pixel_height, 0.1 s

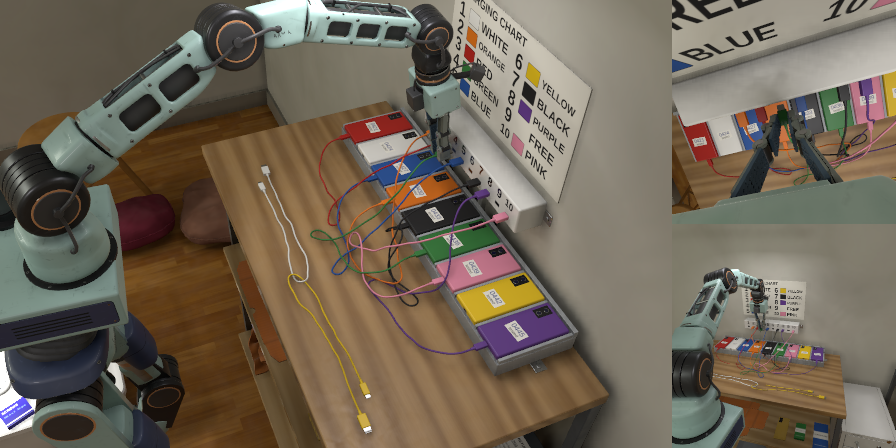R 203 904 1107, 17 98 7, 37 0 -93, 15. Base. Camera 1087, -1 71 70, 100 1 0

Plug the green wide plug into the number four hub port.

R442145183500500500485
